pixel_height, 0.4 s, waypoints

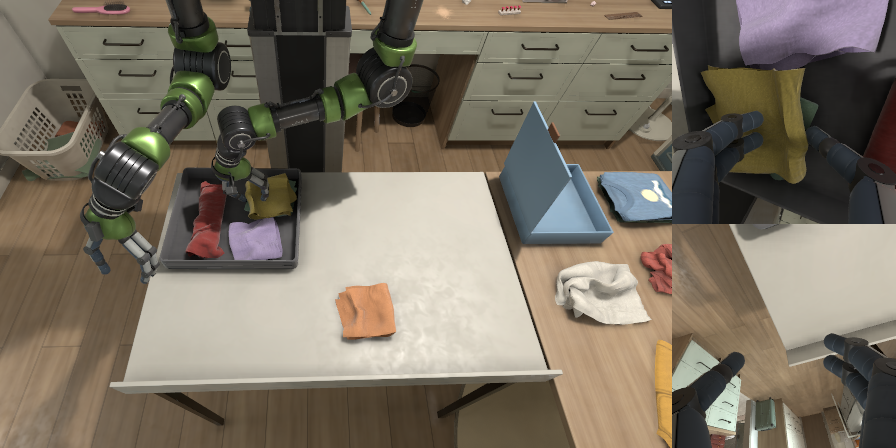R -400 706 348, 2 91 -42, 98 -9 -16, 77, tips 0 -48 145, 12 46 146, -12 46 146. L -197 820 633, 30 95 1, -95 30 -4, 40, tips 0 29 145, 12 -28 147, -12 -28 147. Base. Camera 868, 3 83 55, 100 -3 0

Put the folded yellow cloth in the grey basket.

R125269161500500500501t500500500i500500500m500500500 L248194051500501511501t500500500i500500500m500500500 B500500500
